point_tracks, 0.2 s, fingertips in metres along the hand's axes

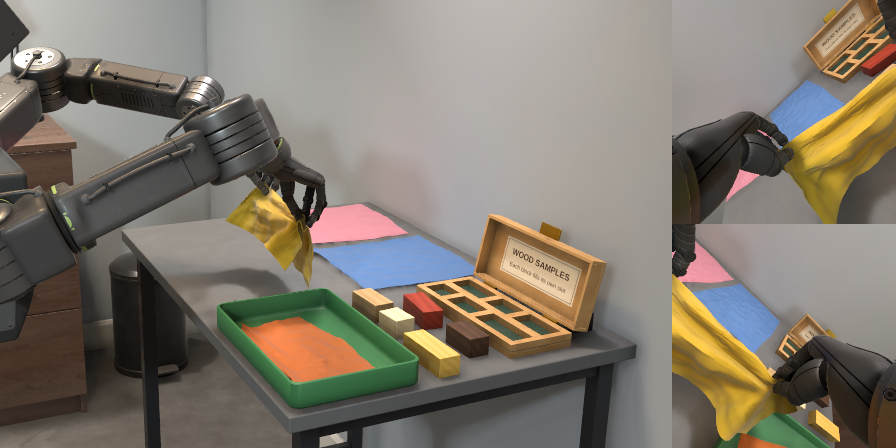R -53 -9 1586, 5 95 31, 90 -18 40, 0, tips 11 34 103, 19 42 105, 4 43 103, -11 39 102, -23 40 92. L -133 -59 1745, 5 95 32, -90 18 -40, 0, tips 18 -44 100, 18 -54 104, 4 -36 104, -10 -41 102, -23 -42 92. Base. Camera 1412, 2 -96 -29
0: (298.4, 146.6, 1.548)
1: (297.4, 218.6, 1.582)
2: (308.5, 216.5, 1.590)
3 thumb: (0.011, 0.034, 0.103)
4 index: (0.019, 0.042, 0.105)
5 middle: (0.004, 0.043, 0.103)
6 ring: (-0.011, 0.039, 0.102)
7 little: (-0.023, 0.040, 0.092)
10: (256.7, 125.5, 1.706)
11: (256.4, 191.2, 1.741)
12: (266.7, 189.4, 1.749)
13 thumb: (0.018, -0.044, 0.100)
14 index: (0.018, -0.054, 0.104)
15 middle: (0.004, -0.036, 0.104)
16 ring: (-0.010, -0.041, 0.102)
17 little: (-0.023, -0.042, 0.092)
base: (0.000, 0.000, 0.000)

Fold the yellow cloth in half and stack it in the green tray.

0: (304.8, 149.9, 1.525)
1: (304.8, 222.7, 1.560)
2: (316.1, 220.2, 1.568)
3 thumb: (0.017, 0.065, 0.085)
4 index: (0.014, 0.020, 0.093)
5 middle: (0.004, 0.039, 0.101)
6 ring: (-0.011, 0.038, 0.102)
10: (261.9, 128.2, 1.684)
11: (262.7, 194.7, 1.719)
12: (273.0, 192.6, 1.727)
13 thumb: (0.018, -0.064, 0.086)
14 index: (0.017, -0.038, 0.099)
15 middle: (0.004, -0.029, 0.099)
16 ring: (-0.010, -0.042, 0.102)
